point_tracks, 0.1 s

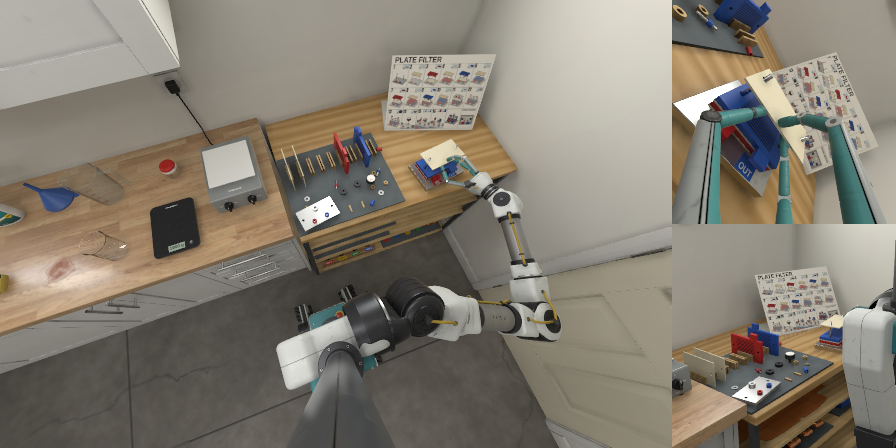R 451 -263 1018, -45 -69 56, 70 -67 -26, 29, tips 0 -30 200, -4 -2 190, -25 15 199. Base. Camera 973, -1 -36 -93
0: (468.9, 175.1, 0.950)
1: (441.7, 162.2, 1.025)
2: (451.6, 153.2, 1.012)
3: (0.000, -0.030, 0.200)
4: (-0.004, -0.002, 0.190)
5: (-0.025, 0.015, 0.199)
base: (0.000, 0.000, 0.000)

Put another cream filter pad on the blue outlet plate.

0: (466.2, 176.6, 0.966)
1: (438.6, 166.7, 1.049)
2: (449.4, 156.1, 1.035)
3: (0.000, -0.025, 0.199)
4: (-0.023, -0.013, 0.178)
5: (-0.011, 0.021, 0.197)
